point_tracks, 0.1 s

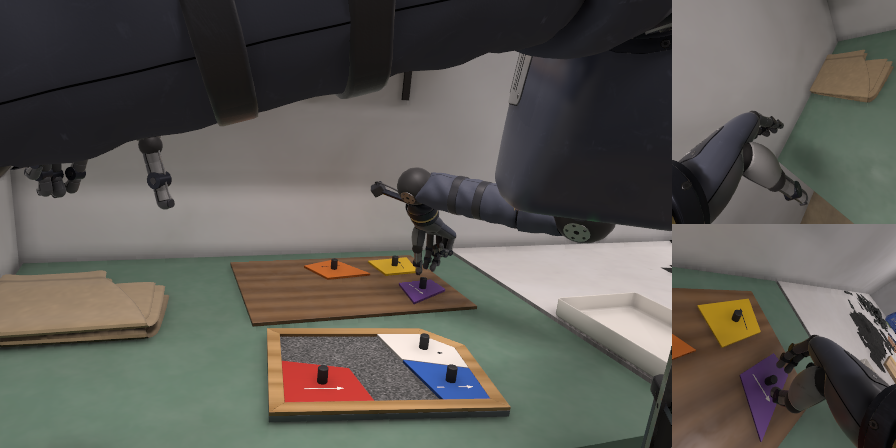R 196 94 1174, -7 96 27, 63 -16 76, 30, tips 15 24 124, 24 69 126, 6 69 125, -10 40 66, -21 39 59. L -226 -35 539, -7 96 27, 96 14 -26, 96, tips 15 12 123, 21 -106 124, 4 -106 125, -13 -107 122, -28 -104 102. Base. Camera 456, 7 -96 -27
0: (430.1, 212.8, 1.142)
1: (417.9, 267.8, 1.155)
2: (429.2, 262.8, 1.193)
3: (0.015, 0.024, 0.124)
4: (0.024, 0.069, 0.126)
5: (0.006, 0.069, 0.125)
6: (-0.010, 0.040, 0.066)
7: (-0.021, 0.039, 0.059)
10: (107.9, 65.9, 0.507)
11: (162.7, 196.0, 0.524)
12: (66.0, 181.7, 0.554)
13: (0.015, 0.012, 0.123)
14: (0.021, -0.106, 0.124)
15: (0.004, -0.106, 0.125)
16: (-0.013, -0.107, 0.122)
17: (-0.028, -0.104, 0.102)
base: (0.000, 0.000, 0.000)

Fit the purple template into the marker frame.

0: (429.9, 215.7, 1.143)
1: (417.9, 270.6, 1.156)
2: (429.2, 265.5, 1.194)
6: (-0.010, 0.040, 0.065)
10: (107.9, 66.1, 0.508)
11: (162.7, 196.1, 0.525)
12: (66.1, 181.8, 0.555)
